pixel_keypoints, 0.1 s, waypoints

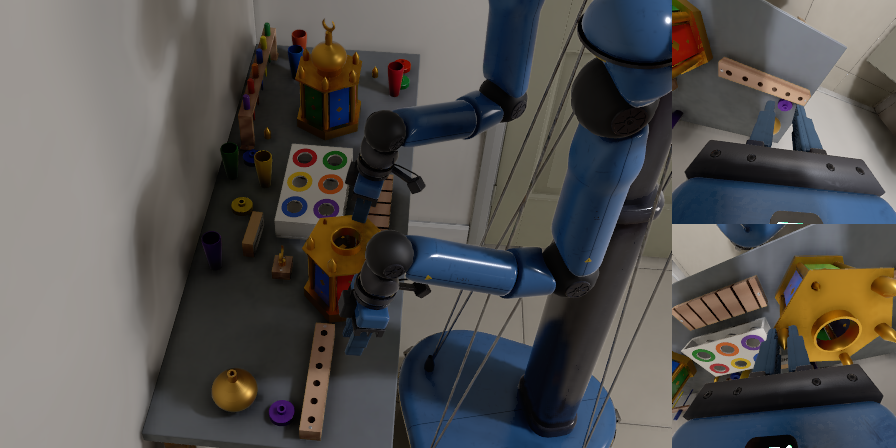R 50 -24 1702, -17 64 75, -23 71 -66, 15. L 30 201 1474, -24 69 68, 10 72 -69, 27. Base. Camera 1404, 0 -68 -73

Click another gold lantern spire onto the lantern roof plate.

R536427507525482504523493510 L534606500 B500500501
